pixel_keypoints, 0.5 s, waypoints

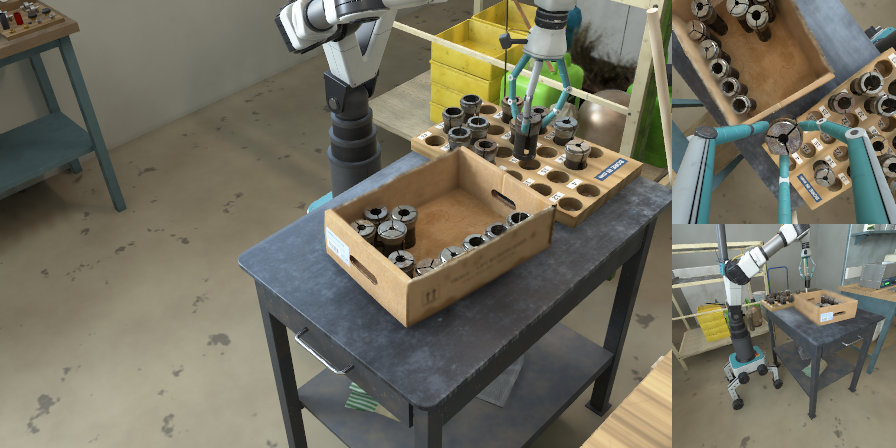R 401 -211 1448, -4 84 54, 45 -47 76, 48, tips 0 -32 198, 27 16 199, -24 15 198. Base. Camera 1771, -8 -78 -62

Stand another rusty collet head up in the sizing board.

R741250538725336542732324532t500518495i477483492m523486492 B500500500
